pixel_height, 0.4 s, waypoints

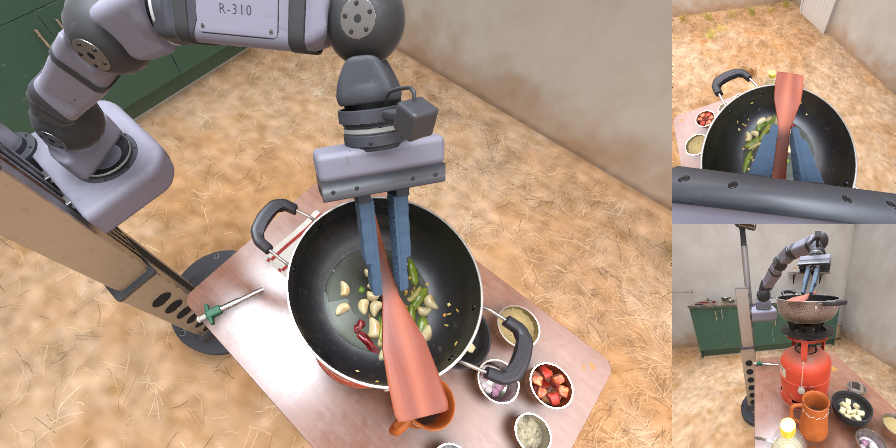R 66 401 124, 14 75 -65, -98 0 -20, 20. Camera 912, 1 90 44, 100 -1 0

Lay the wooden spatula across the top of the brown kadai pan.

R386279507500500500480
